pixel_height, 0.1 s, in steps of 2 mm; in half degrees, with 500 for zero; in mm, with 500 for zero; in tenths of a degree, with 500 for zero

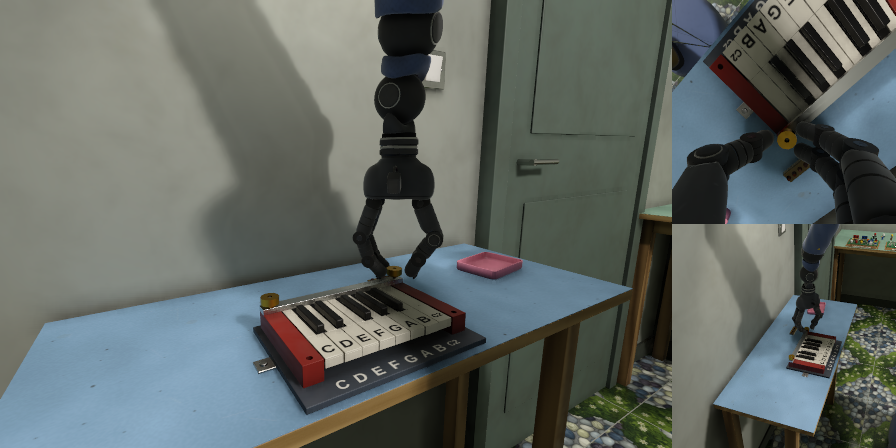R 99 180 551, 0 100 0, -95 0 31, 27, tips 0 -25 177, 15 25 178, -15 25 178. Base. Camera 1047, 0 20 98, 100 1 0

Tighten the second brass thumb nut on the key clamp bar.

R396262434501464501501t500500500i500500500m500500500 B500500500
